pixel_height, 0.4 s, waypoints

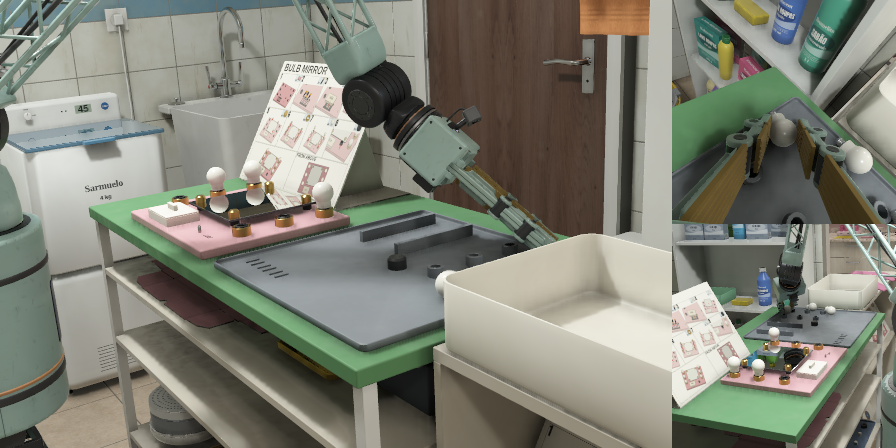R 283 389 1219, 68 64 -36, -31 -19 -93, 36. Base. Camera 430, -2 27 96, 100 7 0

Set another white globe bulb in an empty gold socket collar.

R537230052500500500492 B500501500
